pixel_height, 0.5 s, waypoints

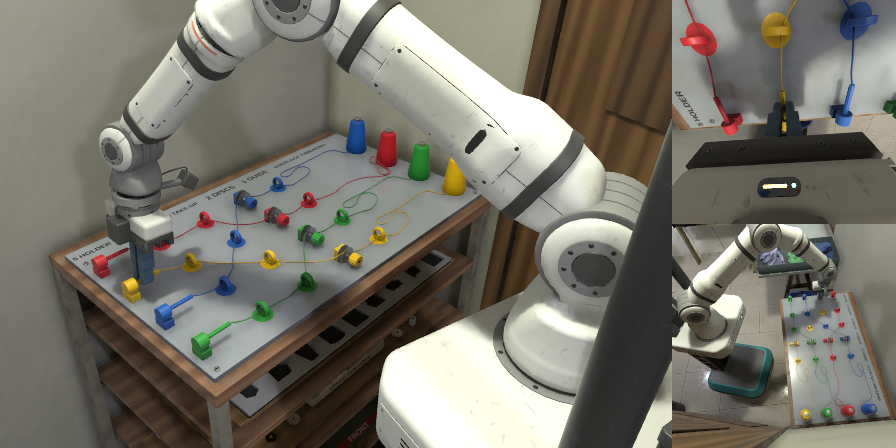R -291 614 781, -5 100 -6, 74 0 -68, 6. Base. Camera 649, 1 55 84, 100 -2 0

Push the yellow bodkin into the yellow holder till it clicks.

R141274034499500501513
